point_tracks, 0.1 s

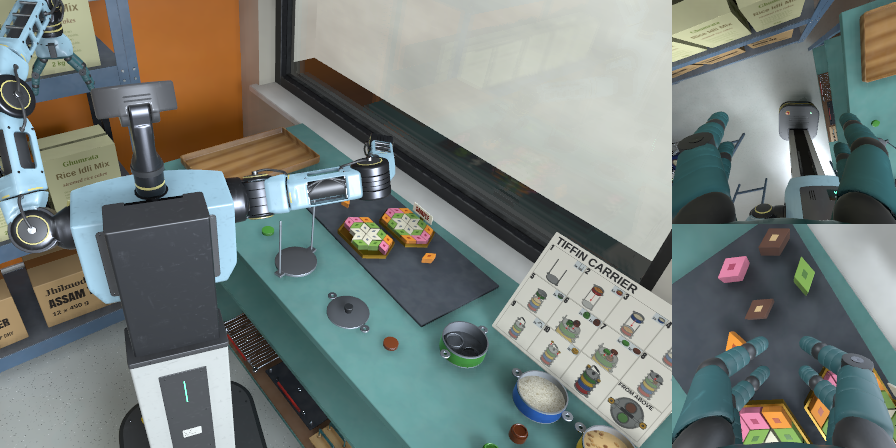R 110 -110 1765, -9 54 84, 100 5 8, 32, tips 19 -24 131, 19 24 131, -19 25 131, -19 -24 131. L -705 -358 1392, -8 78 62, 93 -16 32, 112, tips 19 66 131, 19 -66 131, -19 -66 131, -19 66 131. Base. Camera 1083, 8 -78 -62
0: (374.1, 166.4, 1.665)
1: (360.8, 188.9, 1.763)
2: (376.4, 189.8, 1.767)
3: (0.019, -0.024, 0.131)
4: (0.019, 0.024, 0.131)
5: (-0.019, 0.025, 0.131)
6: (-0.019, -0.024, 0.131)
10: (50.8, 38.3, 1.317)
11: (89.9, 82.4, 1.413)
12: (34.1, 86.5, 1.371)
13: (0.019, 0.066, 0.131)
14: (0.019, -0.066, 0.131)
15: (-0.019, -0.066, 0.131)
16: (-0.019, 0.066, 0.131)
base: (0.000, 0.000, 0.000)

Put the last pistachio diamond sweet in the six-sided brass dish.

0: (374.9, 157.3, 1.715)
1: (364.7, 176.8, 1.823)
2: (379.8, 179.1, 1.819)
5: (-0.019, 0.025, 0.132)
6: (-0.019, -0.025, 0.132)
10: (50.7, 38.4, 1.317)
11: (89.9, 82.4, 1.413)
12: (34.1, 86.6, 1.371)
